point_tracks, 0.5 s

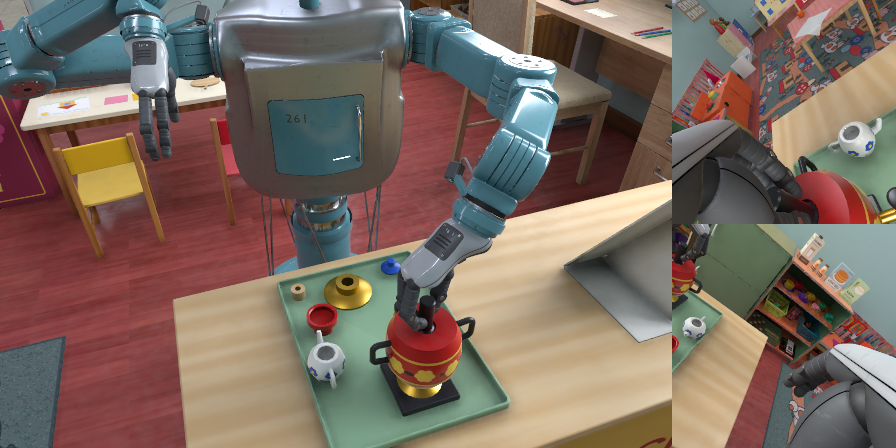R -262 -144 806, 3 79 61, 9 61 -79, 96, tips 15 -12 123, 21 106 124, 4 106 125. L 117 116 689, 3 79 61, 82 -37 44, 13, tips 15 -30 124, 22 -57 125, 4 -59 125. Base. Camera 682, -3 -79 -61
0: (147.6, 55.5, 0.733)
1: (173.2, 114.9, 0.852)
2: (160.7, 149.7, 0.761)
3: (0.015, -0.012, 0.123)
4: (0.021, 0.106, 0.124)
5: (0.004, 0.106, 0.125)
10: (429.9, 240.5, 0.615)
11: (431.6, 304.4, 0.696)
12: (413.4, 315.2, 0.681)
13: (0.015, -0.030, 0.124)
14: (0.022, -0.057, 0.125)
15: (0.004, -0.059, 0.125)
base: (0.000, 0.000, 0.000)

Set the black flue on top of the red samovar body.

0: (147.6, 55.6, 0.732)
1: (173.2, 115.0, 0.852)
2: (160.8, 149.8, 0.760)
10: (430.5, 236.2, 0.611)
11: (434.7, 299.4, 0.694)
12: (411.3, 313.3, 0.675)
13: (0.015, -0.025, 0.124)
14: (0.022, -0.064, 0.125)
15: (0.004, -0.065, 0.126)
